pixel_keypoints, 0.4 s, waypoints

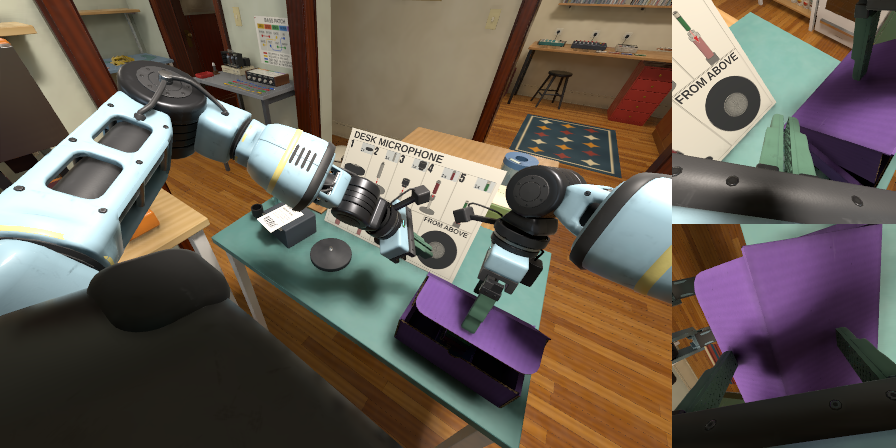R 242 138 451, -20 87 45, 57 -27 77, 107. L 190 57 559, 75 46 49, -10 79 -60, 4. Base. Head 37 42. Camera 1378, 0 -74 -67

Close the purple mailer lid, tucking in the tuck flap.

R675531498632649500644592499 L551499500588547497587528503 B500500500 E499500
